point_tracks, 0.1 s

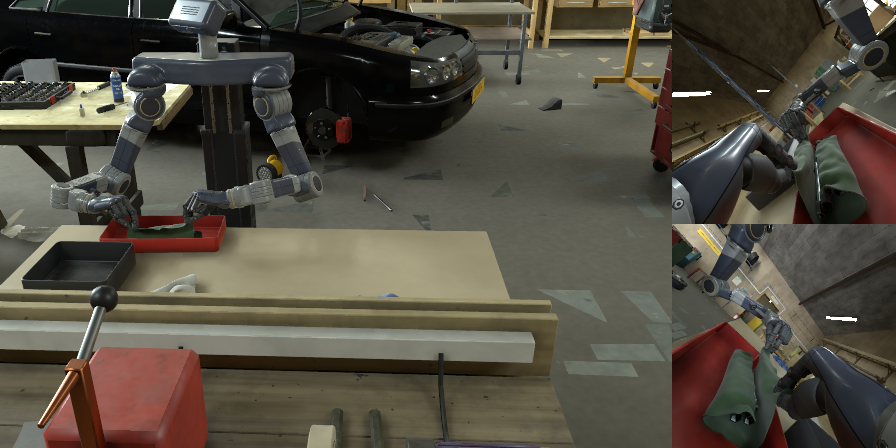R -609 2 1987, 64 76 6, 74 -59 -32, 0, tips 13 39 124, 20 48 125, 7 49 126, -10 42 56, -22 42 51. L -443 -16 1982, -66 75 12, 75 62 25, 0, tips 14 -40 125, 26 -46 124, 6 -48 125, -10 -43 56, -22 -41 51. Base. Camera 1744, -1 -90 -43
0: (106.6, 193.2, 1.979)
1: (130.9, 225.7, 1.990)
2: (135.1, 221.8, 1.984)
3: (0.013, 0.039, 0.124)
4: (0.020, 0.048, 0.125)
5: (0.007, 0.049, 0.126)
6: (-0.010, 0.042, 0.056)
7: (-0.022, 0.042, 0.051)
10: (212.8, 187.8, 1.967)
11: (190.3, 219.8, 1.984)
12: (184.9, 215.7, 1.979)
13: (0.014, -0.040, 0.125)
14: (0.026, -0.046, 0.124)
15: (0.006, -0.048, 0.125)
16: (-0.010, -0.043, 0.056)
17: (-0.022, -0.041, 0.051)
base: (0.000, 0.000, 0.000)

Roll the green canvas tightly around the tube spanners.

0: (108.2, 193.1, 1.990)
1: (131.5, 225.8, 1.995)
2: (135.8, 221.8, 1.989)
3: (0.019, 0.066, 0.112)
4: (0.020, 0.036, 0.120)
5: (0.005, 0.035, 0.117)
6: (-0.010, 0.043, 0.056)
7: (-0.021, 0.041, 0.052)
10: (213.4, 187.4, 1.980)
11: (191.2, 219.8, 1.992)
12: (185.8, 215.8, 1.987)
13: (0.018, -0.068, 0.112)
14: (0.019, -0.035, 0.119)
15: (0.004, -0.035, 0.118)
17: (-0.021, -0.041, 0.051)
